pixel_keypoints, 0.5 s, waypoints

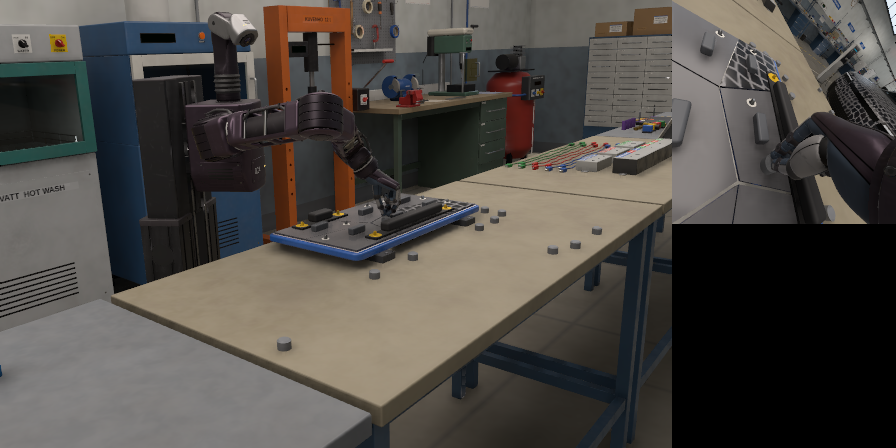R 128 -32 1613, 3 96 26, 99 -8 15, 0, tips 13 33 105, 20 42 106, 6 44 106, -8 33 56, -18 33 50. Base. Camera 468, -3 -96 -26

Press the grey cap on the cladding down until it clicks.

R547419502t503528485i496486493m499486492r500500497l501500498
